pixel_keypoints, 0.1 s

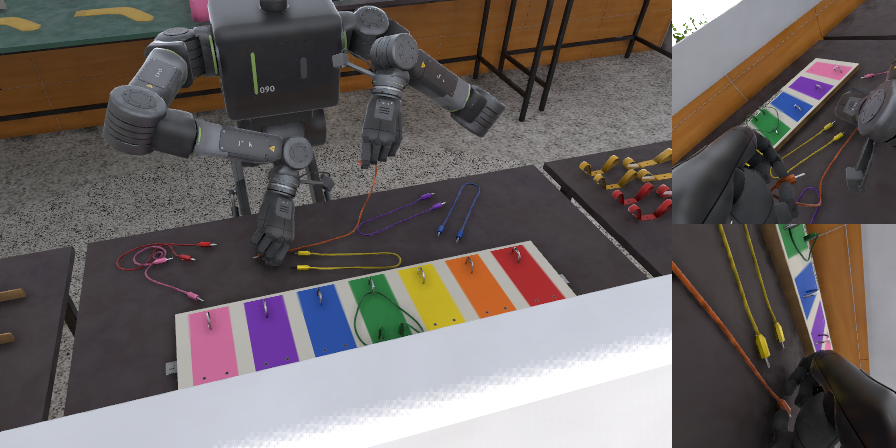R -150 70 1074, -51 74 43, 28 62 -73, 8, tips 17 30 106, 18 63 107, 6 43 73, -10 40 65, -21 39 59. L 58 -120 1049, -16 75 65, 8 -64 76, 1, tips 18 -34 107, 19 -55 108, 7 -45 63, -10 -43 55, -22 -42 50. Base. Camera 748, -1 -76 -65

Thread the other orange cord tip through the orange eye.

R454484500426544498428554502t500503500i500497500m500500500r500500500l500500500 L540332500528407498527413502t500494497i501506496m500500500r500500500l500500500 B500500500
